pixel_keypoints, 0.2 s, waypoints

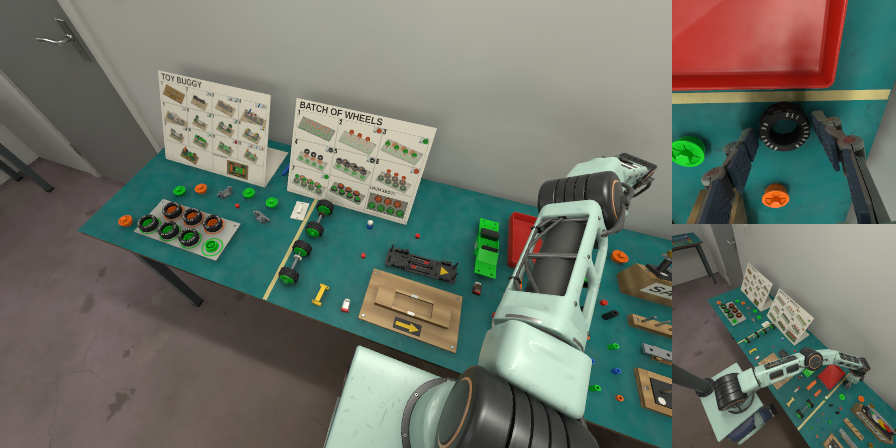R 717 44 866, 23 57 79, 8 -82 57, 66. Base. Camera 767, 0 -57 -82

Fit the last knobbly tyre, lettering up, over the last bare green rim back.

R756484500742534506733506494 B500500500
